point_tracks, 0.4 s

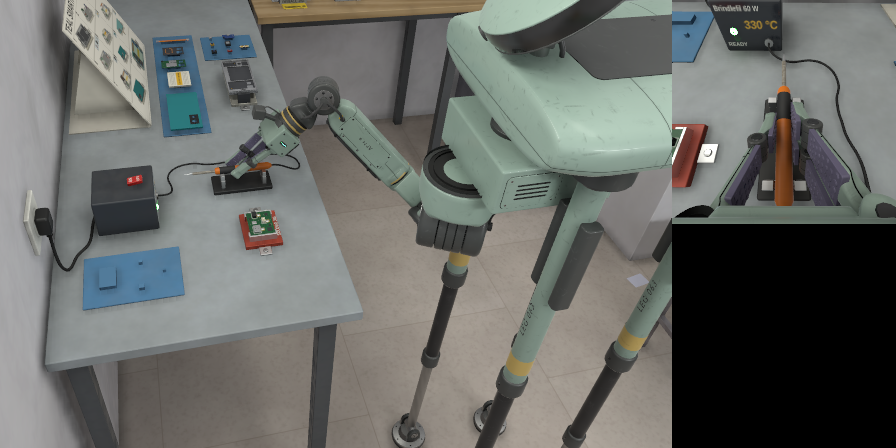R -213 -124 1413, -76 59 27, -26 -66 71, 15. Base. Camera 921, 6 -74 -67
0: (278.2, 132.1, 1.380)
1: (238.9, 171.1, 1.401)
2: (236.5, 161.7, 1.425)
base: (0.000, 0.000, 0.000)

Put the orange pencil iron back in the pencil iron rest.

0: (278.2, 134.8, 1.385)
1: (238.5, 171.7, 1.411)
2: (237.1, 166.2, 1.425)
